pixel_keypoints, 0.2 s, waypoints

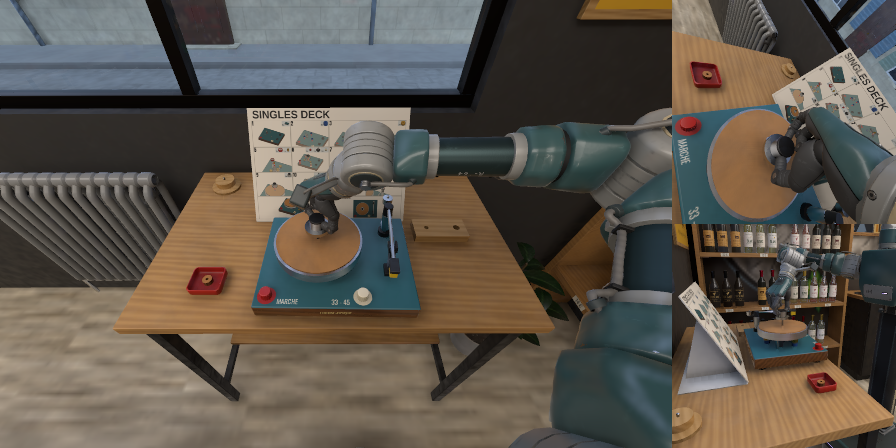R -36 -2 546, 1 70 71, -65 -54 53, 15, tips 17 25 107, 17 67 108, 7 45 63, -11 43 56, -22 42 50. Base. Camera 1344, 0 -70 -71

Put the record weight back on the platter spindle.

R478427504485502511479495496t500506498i501492497m500500500r500500500l500500500 B500500500
